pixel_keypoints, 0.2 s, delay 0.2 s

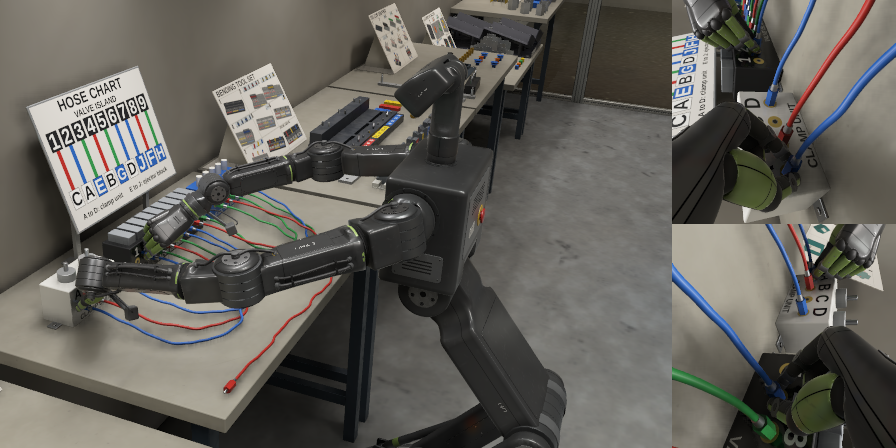R -450 73 1906, -64 57 52, -39 34 -85, 1, tips 15 35 124, 16 57 125, 7 45 62, -10 43 56, -22 42 50. L -544 172 1689, -65 56 52, -30 44 -85, 0, tips 16 -36 124, 17 -58 126, 7 -45 63, -10 -43 56, -22 -42 51. Base. Camera 1804, 5 -90 -43

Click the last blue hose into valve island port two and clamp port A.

R343504500319543499316547502t505529487i506472486m500500501r500500500l500499501 L277576500248621501251616498t502471486i505531484r500500500l501501501 B501500499
